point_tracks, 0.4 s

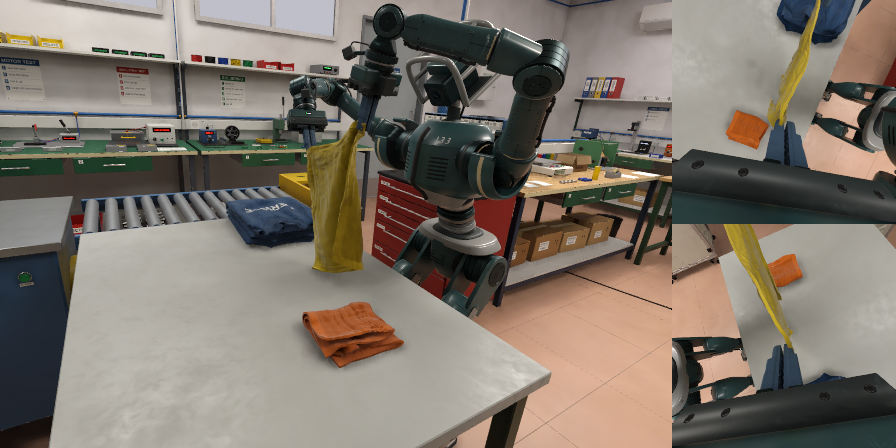R -71 -211 1058, 15 96 -25, -94 6 -35, 3. L 63 -224 833, -22 84 49, 78 -15 61, 3. Base. Camera 1274, 6 -94 -33
0: (304.8, 112.9, 1.087)
1: (314.0, 149.8, 1.062)
2: (306.4, 149.7, 1.054)
10: (377.4, 68.2, 0.774)
11: (366.4, 123.9, 0.840)
12: (359.1, 123.8, 0.826)
base: (0.000, 0.000, 0.000)

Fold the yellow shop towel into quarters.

0: (313.4, 99.0, 1.068)
1: (320.4, 140.2, 1.071)
2: (314.0, 140.0, 1.062)
10: (384.8, 77.3, 0.790)
11: (375.8, 132.3, 0.851)
12: (369.0, 132.2, 0.840)
